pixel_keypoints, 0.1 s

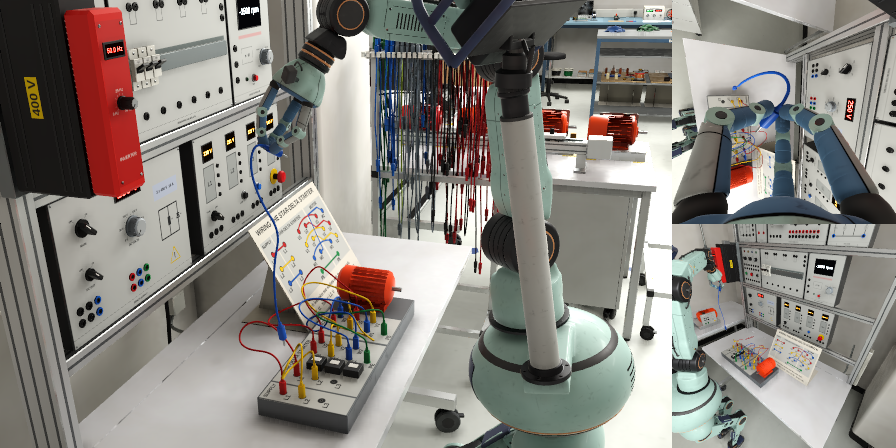R -118 -144 1183, -51 85 12, -64 -48 60, 5, tips 0 -22 145, 5 -1 147, -5 1 148. Base. Camera 881, -3 -93 -36

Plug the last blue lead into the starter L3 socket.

R465336482437435473424422482t500515492i475489481m526487480 B500500500
